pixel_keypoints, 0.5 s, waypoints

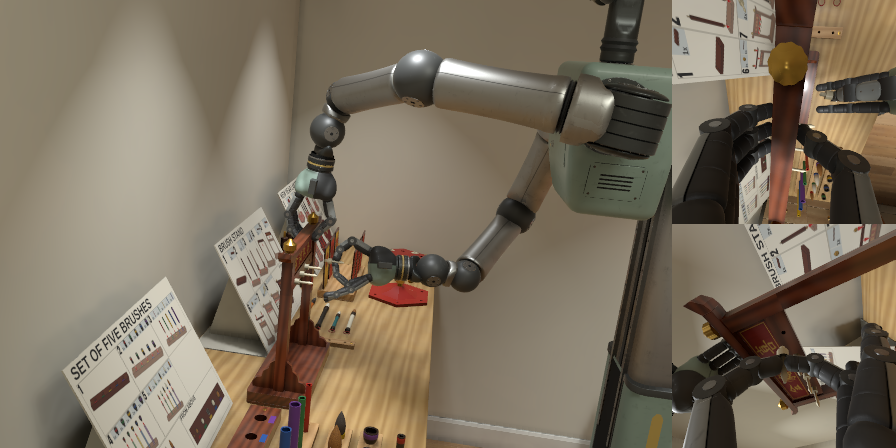R -9 87 1584, -99 -9 -5, -8 99 -9, 0, tips 0 -10 128, 23 86 142, 0 7 130, -23 78 145. L -66 18 1548, -20 94 27, 96 24 -11, 20, tips 0 20 144, 23 -17 146, 0 -17 147, -23 -17 147. Base. Camera 743, 9 -96 -25

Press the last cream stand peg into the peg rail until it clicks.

R545566498494549498493562498t500505498i500500500m500493495r500500500 L481434500475512501465508500t500477490i500515494m500516493r500516493
